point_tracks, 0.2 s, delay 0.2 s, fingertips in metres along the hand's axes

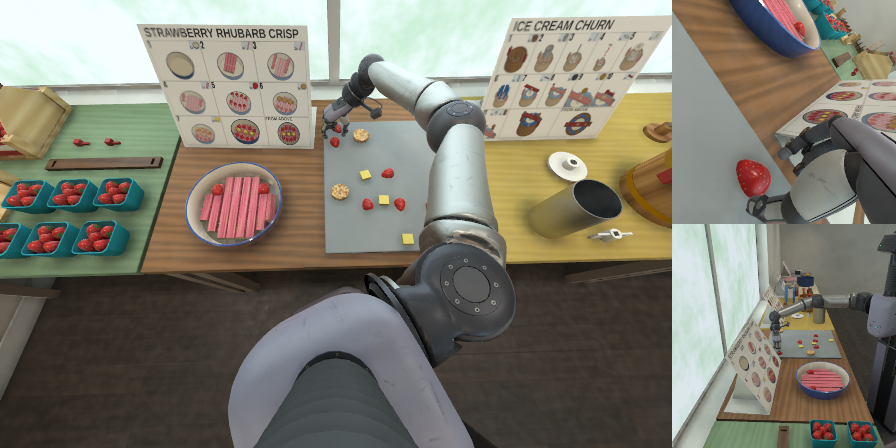R -4 -280 702, 0 38 92, -98 18 -7, 28, tips 13 12 105, 13 67 105, 6 37 63, -8 34 55. Base. Head -26 67. Camera 580, 0 -39 -92
0: (333.6, 99.4, 0.591)
1: (341.3, 132.5, 0.704)
2: (326.3, 134.8, 0.700)
3 thumb: (0.013, 0.012, 0.105)
4 index: (0.013, 0.067, 0.105)
5 middle: (0.006, 0.037, 0.063)
6 ring: (-0.008, 0.034, 0.055)
base: (0.000, 0.000, 0.000)
head: (-0.454, 1.169)

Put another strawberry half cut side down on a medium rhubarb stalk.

0: (333.2, 105.8, 0.610)
1: (341.3, 137.2, 0.722)
2: (326.1, 139.6, 0.719)
3 thumb: (0.013, 0.010, 0.105)
4 index: (0.013, 0.069, 0.105)
5 middle: (0.006, 0.037, 0.062)
head: (-0.454, 1.167)
